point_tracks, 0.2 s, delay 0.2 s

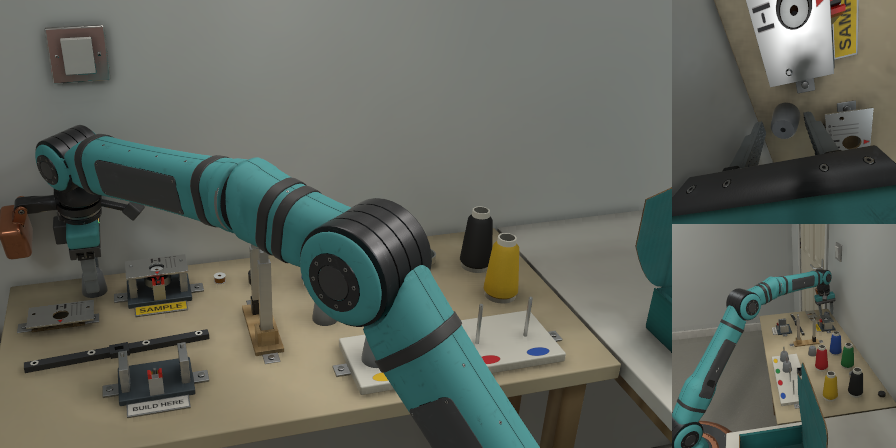R -409 83 1328, -4 82 58, 25 57 -78, 54. Camera 734, 1 -88 -47
0: (80.6, 213.7, 1.259)
1: (90.7, 259.2, 1.357)
2: (91.3, 286.5, 1.299)

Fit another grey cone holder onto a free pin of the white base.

0: (81.3, 220.5, 1.263)
1: (91.2, 265.2, 1.362)
2: (91.8, 292.9, 1.304)
